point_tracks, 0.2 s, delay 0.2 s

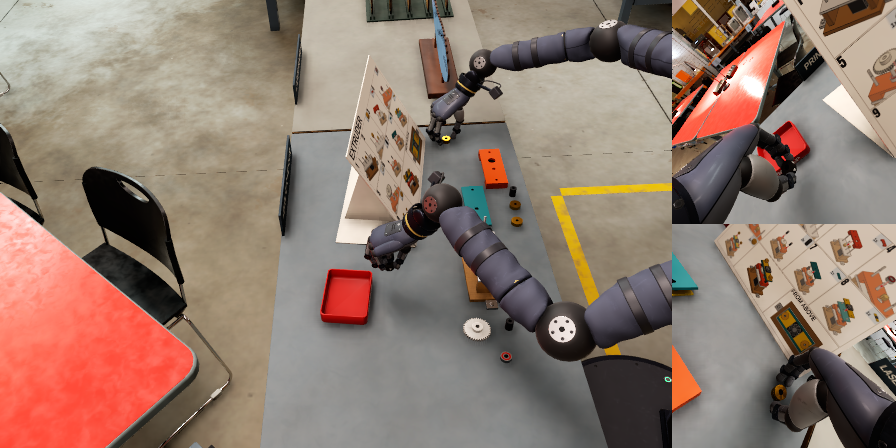R 307 -242 1746, 7 71 70, -93 29 -20, 29, tips 15 25 124, 24 69 125, 6 69 125, -10 40 66, -21 39 59. L 112 82 1318, 8 71 69, 98 8 -20, 13, tips 15 -33 124, 24 -61 125, 7 -61 125, -10 -43 56, -22 -42 50. Base. Camera 1923, -7 -71 -70
0: (447.6, 99.7, 1.662)
1: (453.1, 134.0, 1.751)
2: (437.3, 138.6, 1.741)
3: (0.015, 0.025, 0.124)
4: (0.024, 0.069, 0.125)
5: (0.006, 0.069, 0.125)
6: (-0.010, 0.040, 0.066)
7: (-0.021, 0.039, 0.059)
10: (387.0, 221.0, 1.235)
11: (396.3, 262.6, 1.315)
12: (380.7, 261.1, 1.322)
13: (0.015, -0.033, 0.124)
14: (0.024, -0.061, 0.125)
15: (0.007, -0.061, 0.125)
16: (-0.010, -0.043, 0.056)
17: (-0.022, -0.042, 0.050)
base: (0.000, 0.000, 0.000)

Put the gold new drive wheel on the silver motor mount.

0: (447.6, 99.6, 1.662)
1: (453.2, 133.9, 1.751)
2: (437.3, 138.6, 1.741)
3: (0.015, 0.024, 0.124)
6: (-0.010, 0.040, 0.067)
10: (348.5, 239.0, 1.253)
11: (356.6, 278.4, 1.335)
12: (347.3, 277.9, 1.339)
13: (0.017, -0.046, 0.120)
14: (0.023, -0.054, 0.124)
15: (0.006, -0.055, 0.122)
16: (-0.010, -0.043, 0.055)
17: (-0.021, -0.042, 0.050)
